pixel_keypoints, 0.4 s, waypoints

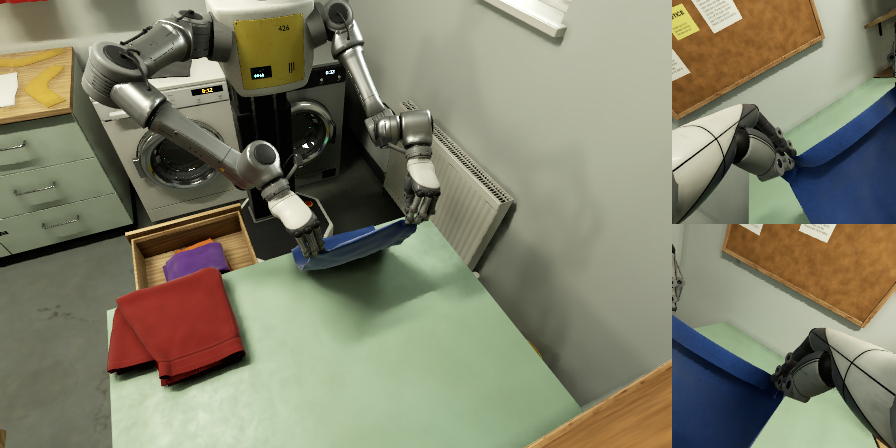R -46 55 847, 27 75 60, 51 42 -75, 0, tips 18 49 133, 27 53 135, 4 52 135, -11 51 131. L 188 -13 920, -13 87 47, -26 -49 83, 0, tips 17 -42 134, 27 -56 136, 9 -55 135, -11 -52 131. Base. Camera 1748, 5 -66 -75

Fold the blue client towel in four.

R468505494483559496488567489t505535478i491475487m502488493r500500500 L591451496578514494581520494t506457476i491527486m496513492 B500500500
